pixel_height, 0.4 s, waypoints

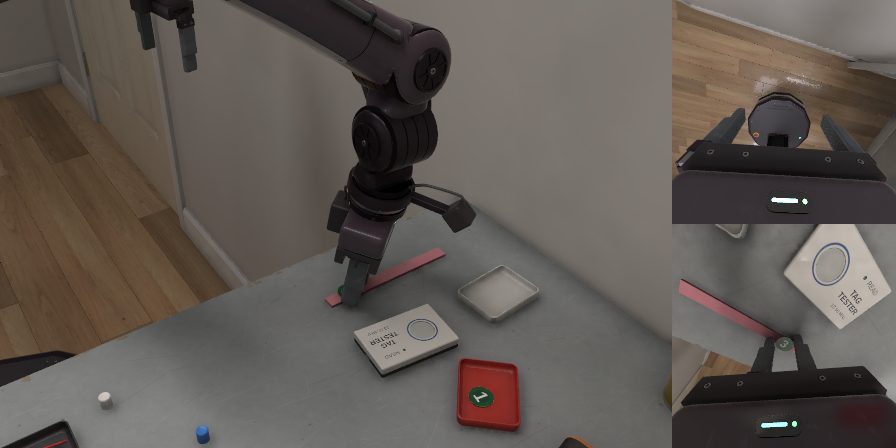R 21 558 629, -17 98 6, -28 1 -96, 28. L -273 477 1102, 0 100 0, 69 0 -72, 110. Camera 575, 0 60 80, 100 0 0

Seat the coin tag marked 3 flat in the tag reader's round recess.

R355286013499500500495 L168051098
